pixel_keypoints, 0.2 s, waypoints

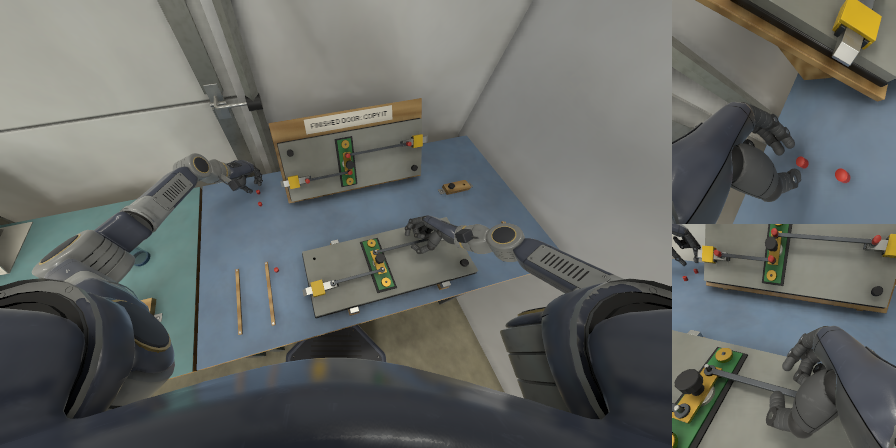R 220 51 679, -57 52 63, -23 -84 48, 16, tips 18 26 112, 17 70 116, 6 43 81, -10 40 66, -21 39 60. L -297 -136 821, 5 44 90, -50 79 -36, 24, tips 15 -27 125, 24 -66 125, 6 -66 125, -10 -40 66, -21 -39 60. Base. Head 0 60. Camera 691, 0 -50 -87

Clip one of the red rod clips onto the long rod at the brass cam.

R607492501579546477566503522t500468513i505532509m500548544r500501500l500500500 L403409500412451498422434503t500501499i500500500m500499500r500500501l500500500 B500500500 E500499
